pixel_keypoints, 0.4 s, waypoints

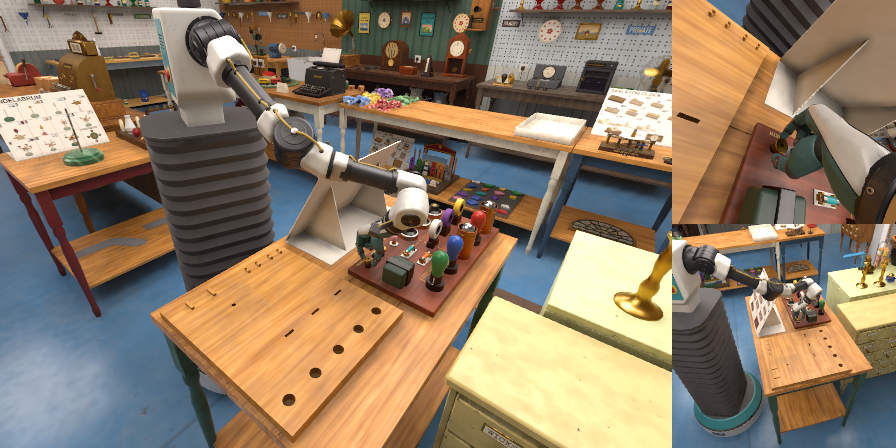R 91 95 948, -2 86 51, -66 -40 64, 15, tips 16 27 124, 16 69 126, 7 45 70, -10 42 62, -21 41 56. Base. Camera 597, 1 -86 -51

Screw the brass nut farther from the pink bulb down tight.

R535494500534552505529548495t487510500i514490499m500500500r500500500l500500500
